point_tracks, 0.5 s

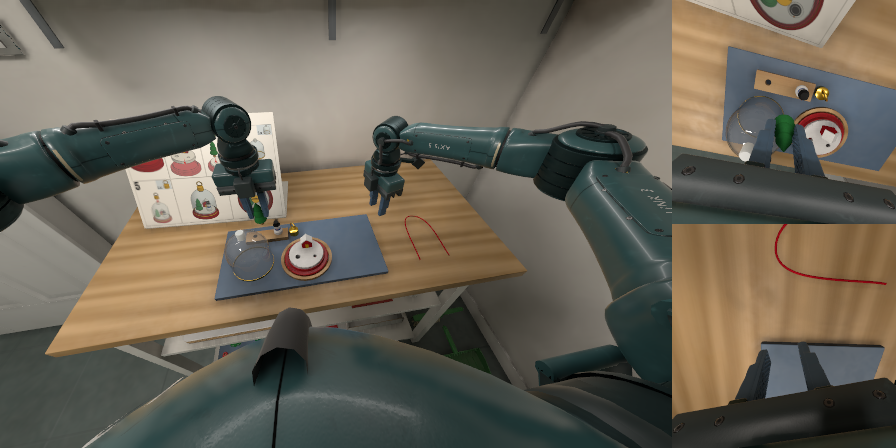R 118 -50 632, 0 67 74, 42 67 -61, 36. L -181 -29 523, 0 69 73, 98 -13 13, 22. Base. Camera 506, 0 -68 -73
0: (383.4, 168.9, 0.543)
1: (371.5, 199.2, 0.649)
2: (382.1, 211.5, 0.615)
10: (241.8, 165.8, 0.435)
11: (266.6, 209.5, 0.525)
12: (247.9, 211.8, 0.520)
base: (0.000, 0.000, 0.000)

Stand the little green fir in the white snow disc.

0: (383.4, 169.1, 0.544)
1: (371.5, 199.3, 0.649)
2: (382.1, 211.6, 0.615)
10: (282.1, 199.2, 0.435)
11: (295.4, 238.0, 0.524)
12: (286.4, 239.2, 0.521)
